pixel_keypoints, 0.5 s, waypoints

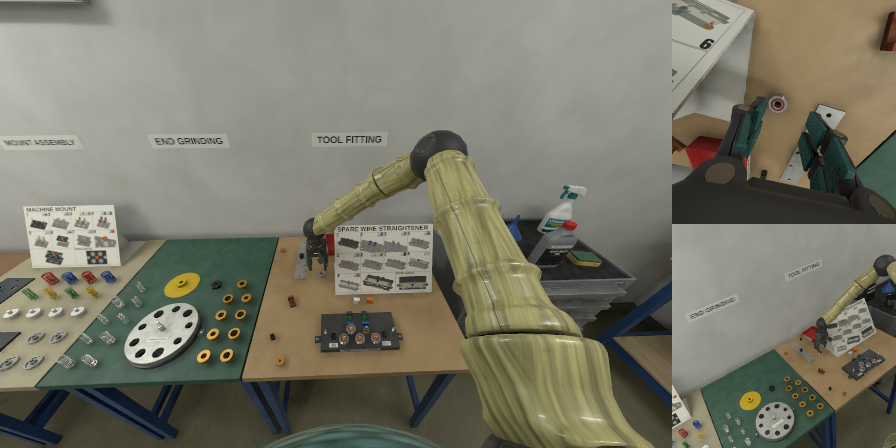R -81 178 1000, -1 69 73, -100 2 -3, 52. Base. Head -17 36. Camera 1698, 0 -81 -58

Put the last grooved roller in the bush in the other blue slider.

R483533537491556536476556536 B500500500 E501500
